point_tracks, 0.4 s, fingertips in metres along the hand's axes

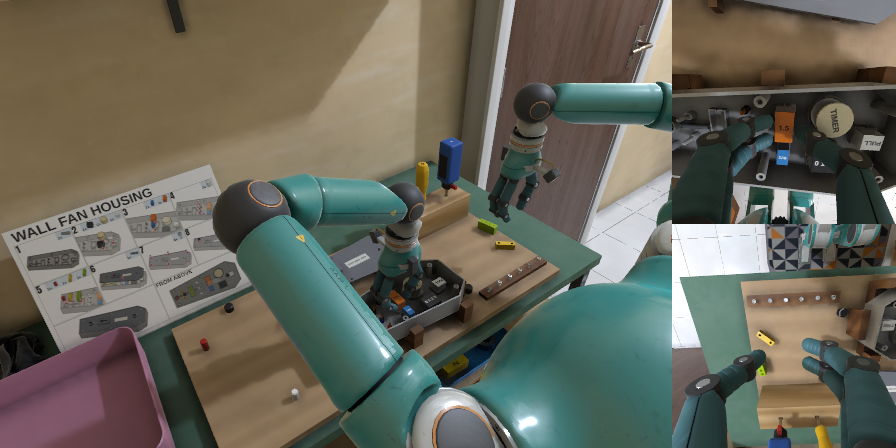R 378 -33 930, 7 80 60, -84 37 -39, 39, tips 0 -29 145, 12 28 147, -12 28 147. L 126 149 877, 5 79 62, 85 -36 39, 23, tips 0 20 146, 12 -20 146, -12 -20 147. Base. Camera 736, -7 -79 -60
0: (521.5, 157.9, 0.858)
1: (520.3, 202.7, 0.942)
2: (501.4, 212.4, 0.919)
3 thumb: (0.000, -0.029, 0.145)
4 index: (0.012, 0.028, 0.147)
5 middle: (-0.012, 0.028, 0.147)
10: (399.4, 252.4, 0.803)
11: (405.5, 292.0, 0.886)
12: (388.6, 301.2, 0.869)
13 thumb: (0.000, 0.020, 0.146)
14 index: (0.012, -0.020, 0.146)
15 middle: (-0.012, -0.020, 0.147)
base: (0.000, 0.000, 0.000)

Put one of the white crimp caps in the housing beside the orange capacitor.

0: (521.4, 157.9, 0.858)
1: (520.2, 202.7, 0.942)
2: (501.3, 212.5, 0.919)
3 thumb: (0.000, -0.028, 0.145)
4 index: (0.012, 0.027, 0.147)
10: (399.5, 248.4, 0.797)
11: (406.1, 288.3, 0.880)
12: (388.2, 298.0, 0.862)
13 thumb: (0.000, 0.021, 0.146)
14 index: (0.012, -0.021, 0.146)
15 middle: (-0.012, -0.021, 0.147)
